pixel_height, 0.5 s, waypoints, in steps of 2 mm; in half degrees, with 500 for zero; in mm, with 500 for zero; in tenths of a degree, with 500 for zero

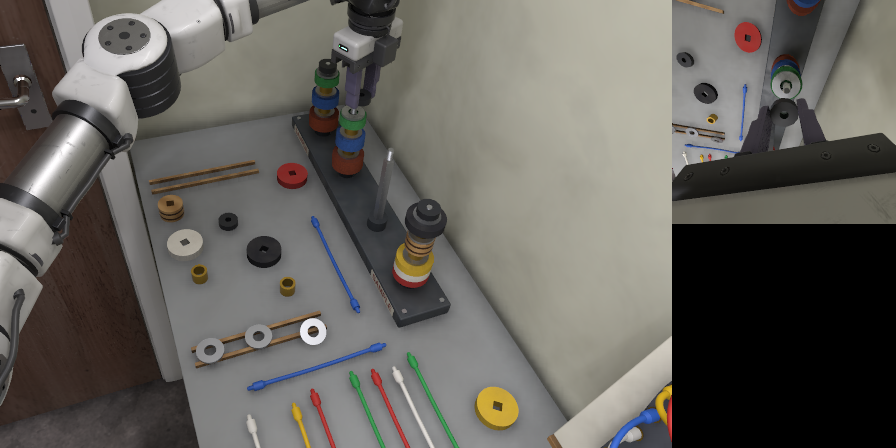R 83 543 780, 1 100 0, 67 0 74, 33. Base. Camera 1555, 6 74 67, 100 -8 0

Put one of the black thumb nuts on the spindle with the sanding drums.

R367096504500493500490 B501500500
